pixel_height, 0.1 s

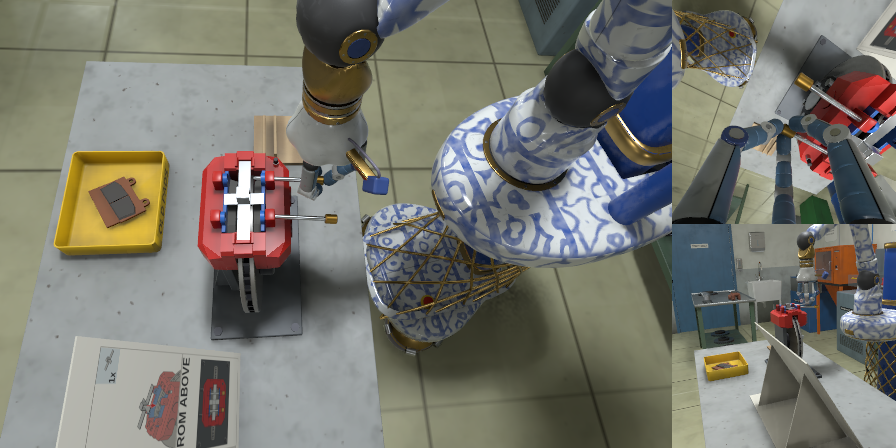R 32 476 279, 1 100 0, -100 1 -7, 9, tips 0 -10 146, 14 7 147, -11 6 146. Base. Camera 754, 10 91 40, 99 -11 0

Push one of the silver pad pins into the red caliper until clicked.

R317176278500500500491t500504498i494498497m506497498
